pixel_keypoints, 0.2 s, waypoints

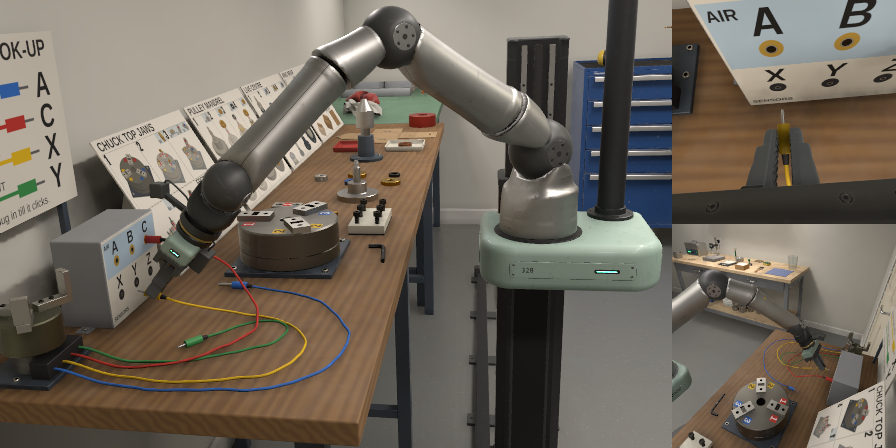R -296 105 1169, -58 73 36, 19 -30 93, 10. Camera 484, -5 -95 -29

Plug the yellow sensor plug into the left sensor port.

R346519501308601505313593497
